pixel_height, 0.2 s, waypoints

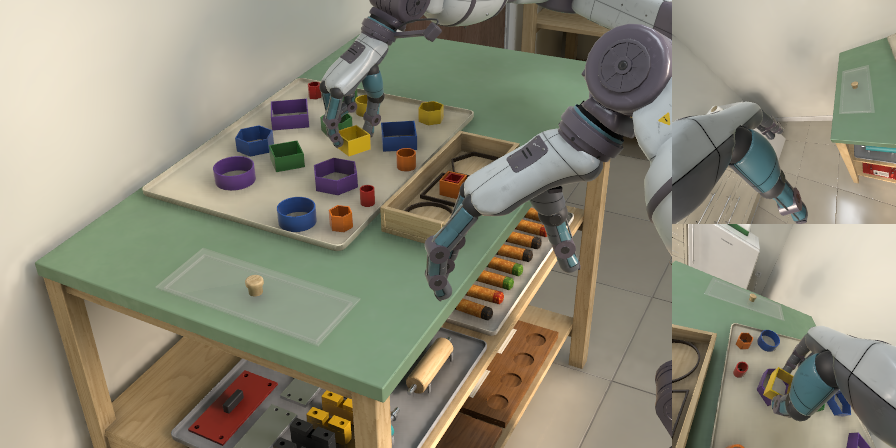R -17 739 1433, -2 100 1, -86 -1 -51, 25, tips 21 27 153, 22 89 154, 9 56 78. L 147 586 799, 0 100 0, 99 0 13, 119, tips 22 14 152, 30 -130 154, 6 -130 154. Base. Camera 843, -3 54 84, 100 6 0

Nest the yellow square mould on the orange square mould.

R378136102500480498485t500510498i501490498m500500500 L504266257500500500500 B500500500
